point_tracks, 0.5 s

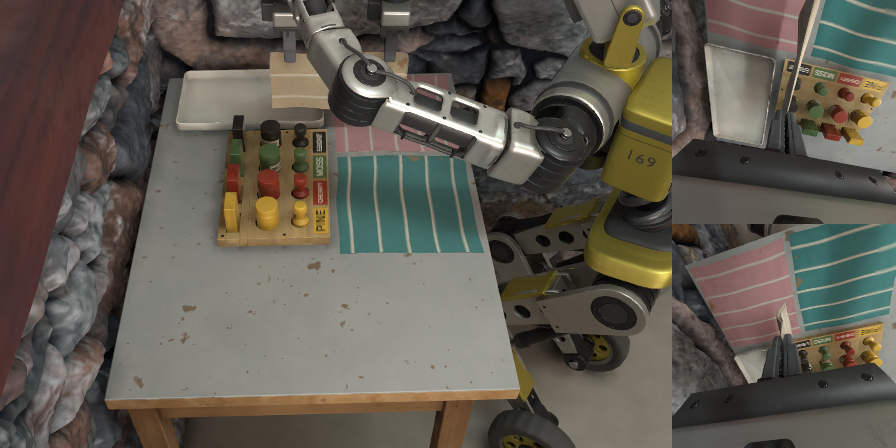R 97 -308 1354, -1 65 76, 0 76 -65, 2. L -83 -307 1355, -2 65 76, 0 76 -65, 2. Base. Camera 1004, 0 -68 -74
0: (393.7, -7.1, 1.263)
1: (388.5, 48.2, 1.361)
2: (389.1, 55.8, 1.347)
10: (287.0, -6.1, 1.264)
11: (288.9, 56.5, 1.348)
12: (289.4, 48.8, 1.362)
base: (0.000, 0.000, 0.000)

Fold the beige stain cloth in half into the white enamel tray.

0: (373.6, -8.6, 1.282)
1: (364.2, 36.3, 1.391)
2: (364.7, 44.5, 1.382)
10: (269.8, -7.0, 1.282)
11: (266.9, 46.7, 1.380)
12: (267.1, 36.5, 1.392)
